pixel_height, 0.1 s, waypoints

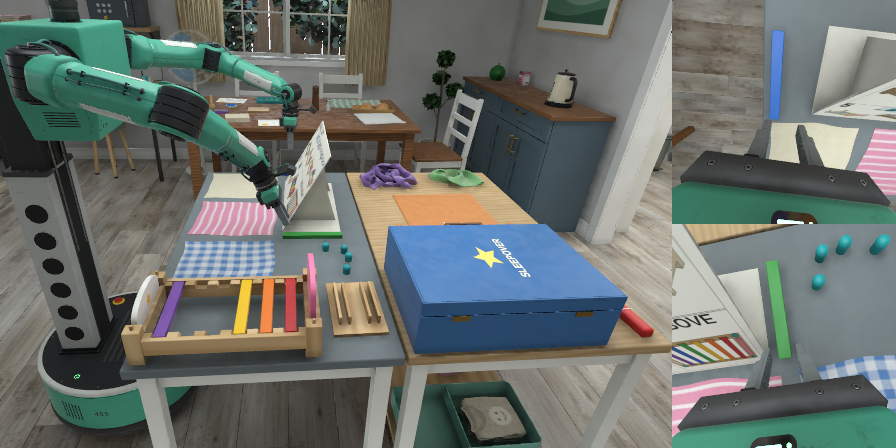R -134 618 1194, 42 91 4, 10 -1 -99, 36. L -166 543 1721, -1 100 0, 0 0 -100, 36. Base. Camera 688, 2 47 88, 100 -4 0

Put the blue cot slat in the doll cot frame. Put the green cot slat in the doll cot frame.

R284218070 L300150104501498500500 B500501500
